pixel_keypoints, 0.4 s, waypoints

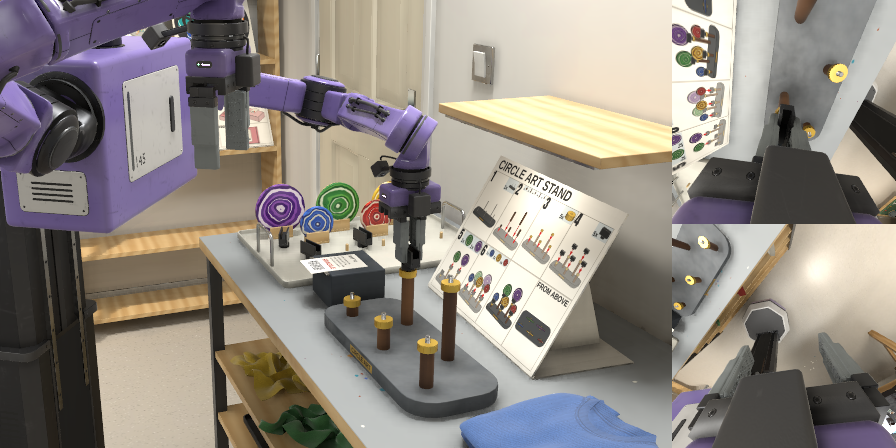R -137 -91 1069, 0 95 30, -23 29 -93, 94. L 125 50 1518, 0 95 30, -93 12 -35, 18. Base. Camera 665, 0 -95 -30

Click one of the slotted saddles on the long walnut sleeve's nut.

R385237500404372500372403500 L574439499566541501577539497 B500500500
